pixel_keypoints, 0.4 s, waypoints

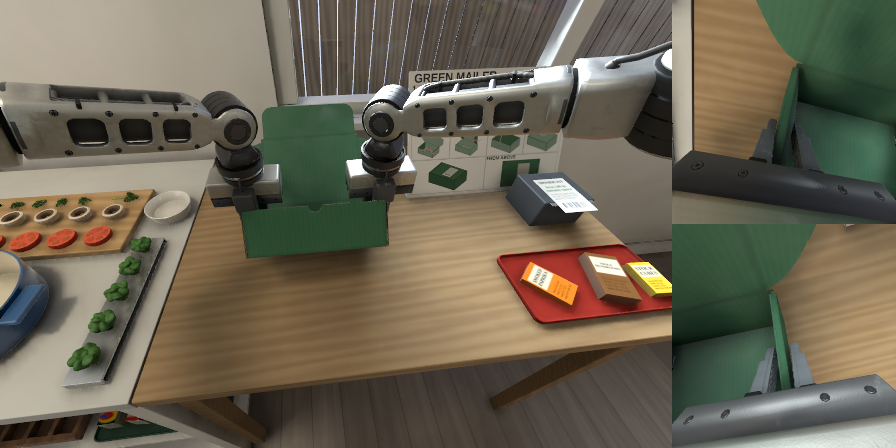R 75 -17 536, 1 66 75, 99 -10 8, 19. L -148 1 518, -2 66 75, 99 -8 10, 22. Base. Head -7 46. Camera 472, 0 -70 -72

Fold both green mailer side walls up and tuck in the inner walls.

R528422522521497515537492510 L425431534440507519422507516 B500500499
